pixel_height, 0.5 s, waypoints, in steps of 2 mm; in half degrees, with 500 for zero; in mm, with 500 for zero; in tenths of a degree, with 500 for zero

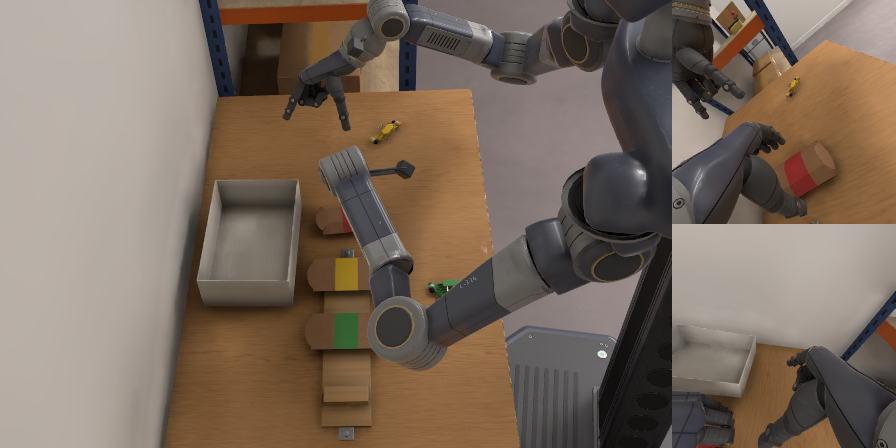R -95 1092 1188, -13 90 -41, -95 0 30, 72, tips 15 -13 123, 15 106 124, 7 43 74, -10 40 66, -22 39 59. L -32 1186 1057, 0 100 0, 8 0 -100, 84, tips 15 3 125, 21 -96 125, 4 -96 125, -12 -97 121, -28 -97 106. Base. Camera 1993, -4 76 65, 100 5 0

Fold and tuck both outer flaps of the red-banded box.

R316119450500500500499t500500500i500500500m500500499r500500500l500500499 L352216383500500500501t500499500i500500500m500501500r500500500l500500500 B500500500
